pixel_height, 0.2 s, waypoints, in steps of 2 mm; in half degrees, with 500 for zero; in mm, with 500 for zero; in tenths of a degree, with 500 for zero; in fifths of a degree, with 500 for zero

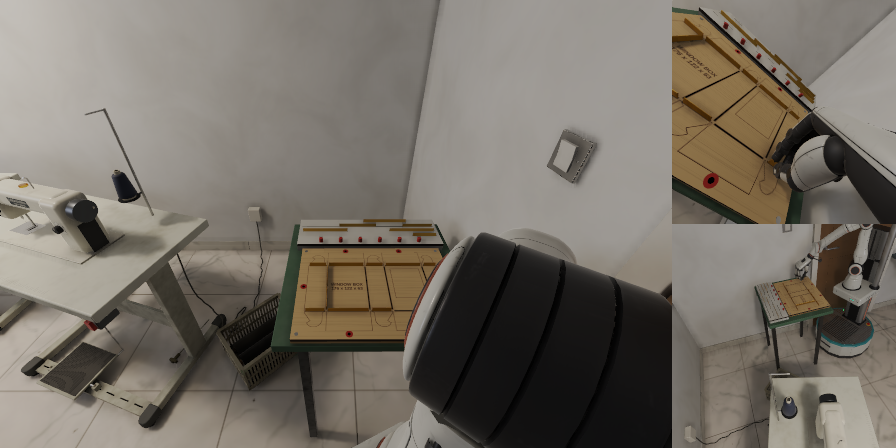R 306 624 491, 9 100 0, 0 0 100, 0, tips 21 56 176, 34 75 178, 8 74 177, -14 61 80, -31 59 72. Base. Head -23 36. Camera 1473, 0 59 81, 100 0 0

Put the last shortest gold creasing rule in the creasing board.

R448303423500500504500t502517494i498493497m500492496r500500500l501500500 B500500500
